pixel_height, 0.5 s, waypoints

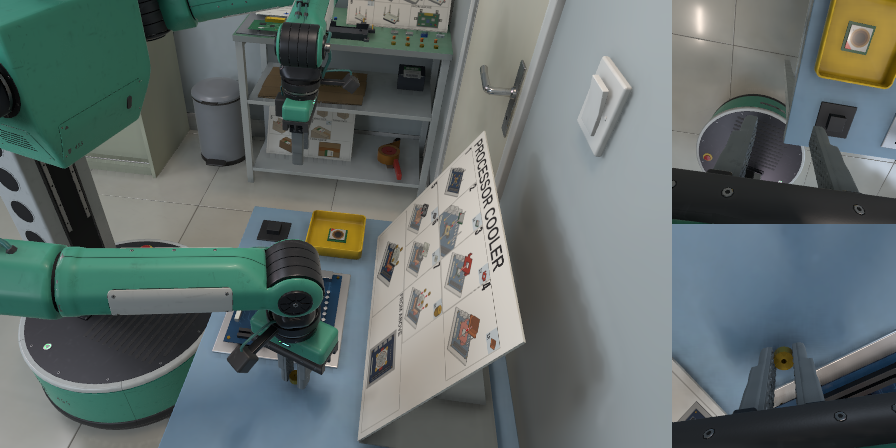R -33 648 406, 1 100 -1, -88 1 47, 16. L -48 536 835, -1 100 -1, -13 -1 -99, 48. Camera 675, 3 66 76, 100 -4 0

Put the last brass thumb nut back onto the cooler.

R298323098499396502493 L300150139
